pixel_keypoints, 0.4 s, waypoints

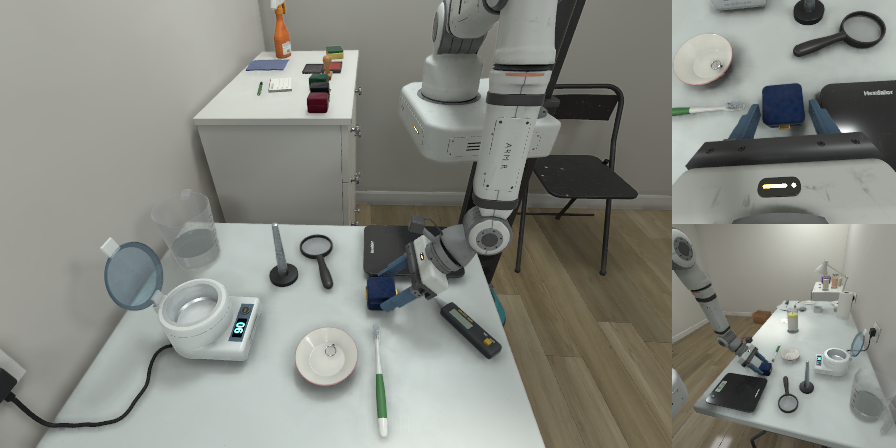R 102 131 685, -69 55 47, 4 -62 78, 70. Camera 568, -3 -78 -63

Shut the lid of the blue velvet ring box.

R606535471557609472554557475
